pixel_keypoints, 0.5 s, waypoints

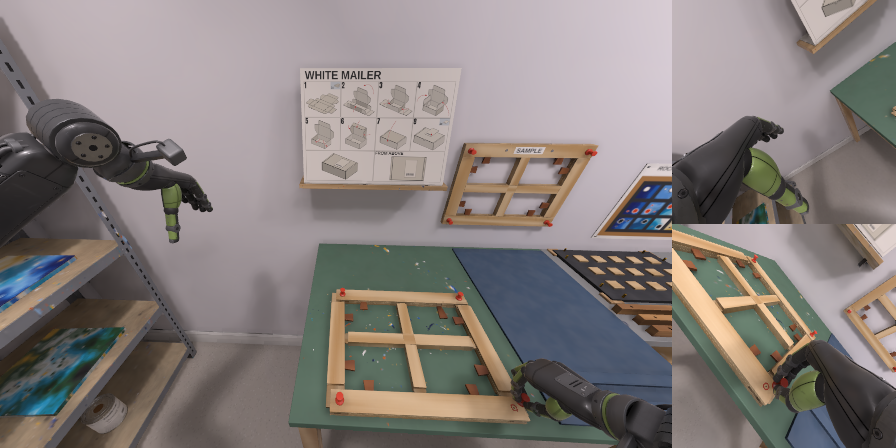R 375 348 445, 3 78 63, -31 -59 75, 1, tips 16 38 124, 24 53 125, 6 55 125, -10 43 56, -22 42 51. L -308 -8 478, 0 84 55, -5 55 -83, 96, tips 15 12 123, 21 -106 124, 4 -106 125, -13 -107 122, -28 -104 102. Base. Camera 589, 0 -84 -54

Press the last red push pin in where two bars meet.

R723736491688771503681757492t500507498i499498499m500493497r500500500l500500500 L333411500 B500500500
